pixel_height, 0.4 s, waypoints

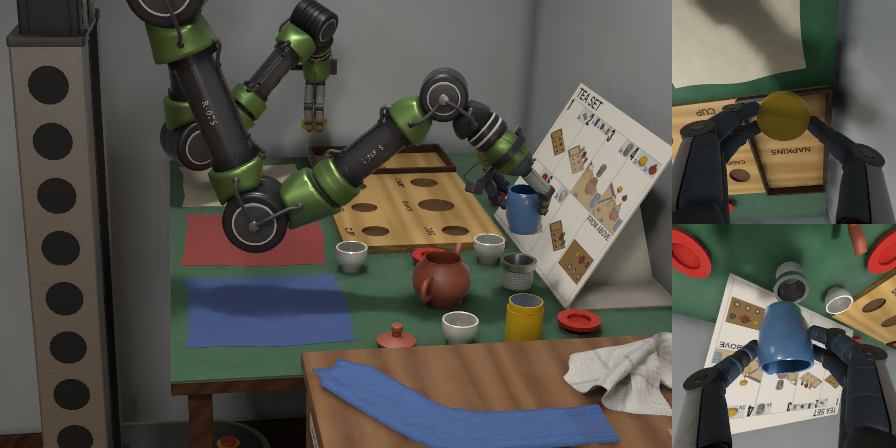R 310 599 1660, 41 82 41, -71 0 70, 48, tips 0 -33 145, 12 34 147, -12 32 147. L -30 650 2292, 0 100 -1, 8 1 100, 47, tips 0 32 145, 12 -33 146, -12 -31 146. Base. Camera 763, 1 36 93, 100 -2 0

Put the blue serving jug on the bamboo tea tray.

R481182144500500500485t500515497i500487498m500488497 L315119112500500500485t500487497i500514498m500509498 B500500500
